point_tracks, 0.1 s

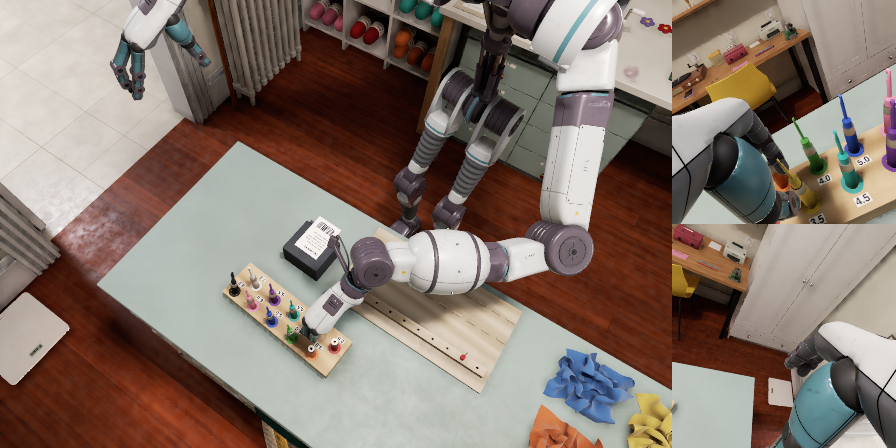R -320 -288 906, -1 48 87, -83 49 -28, 119, tips 21 -13 152, 30 130 154, 6 130 155. L -46 245 1151, -16 46 87, 61 -65 45, 12, tips 22 -35 153, 23 -81 155, 9 -54 91. Base. Camera 1242, 1 -49 -87
0: (147.1, 19.3, 0.801)
1: (201.3, 59.0, 0.925)
2: (134.2, 87.9, 0.887)
3: (0.021, -0.013, 0.152)
4: (0.030, 0.130, 0.154)
5: (0.006, 0.130, 0.155)
10: (322.5, 308.5, 1.046)
11: (320.1, 318.6, 1.158)
12: (311.9, 328.3, 1.143)
13: (0.022, -0.035, 0.153)
14: (0.023, -0.081, 0.155)
15: (0.009, -0.054, 0.091)
base: (0.000, 0.000, 0.000)

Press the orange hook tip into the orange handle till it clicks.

0: (147.4, 19.5, 0.801)
1: (201.5, 59.1, 0.925)
2: (134.5, 88.1, 0.887)
10: (331.1, 310.4, 1.031)
11: (327.7, 320.4, 1.143)
12: (319.6, 330.2, 1.129)
13: (0.021, -0.036, 0.153)
14: (0.024, -0.081, 0.155)
15: (0.009, -0.055, 0.092)
